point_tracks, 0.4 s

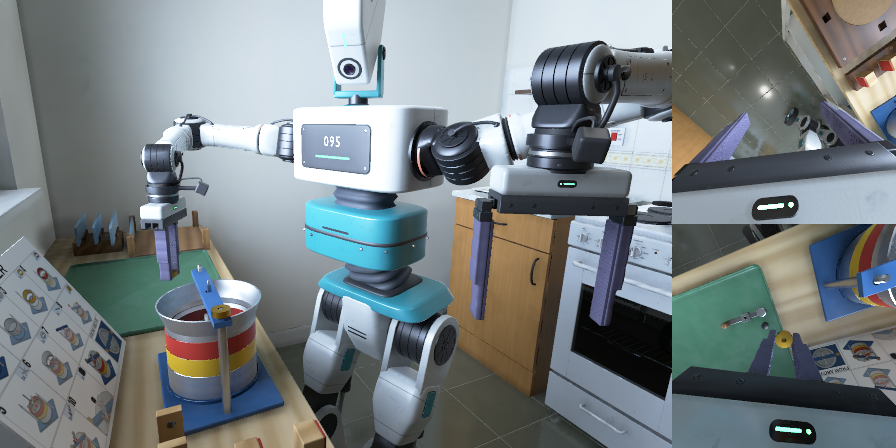R -381 110 932, -2 97 24, -3 24 -97, 29. L 238 100 476, -1 97 24, -100 -3 8, 128. Base. Camera 484, 1 -97 -24
0: (164.7, 220.2, 0.903)
1: (173.6, 267.3, 0.956)
2: (164.4, 274.9, 0.908)
10: (551.7, 208.2, 0.448)
11: (473.2, 305.4, 0.482)
12: (603.7, 311.2, 0.471)
base: (0.000, 0.000, 0.000)

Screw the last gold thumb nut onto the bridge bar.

0: (173.6, 196.5, 0.834)
1: (175.4, 249.5, 0.879)
2: (181.6, 254.7, 0.846)
10: (552.0, 208.1, 0.447)
11: (473.3, 305.2, 0.482)
12: (603.8, 311.1, 0.470)
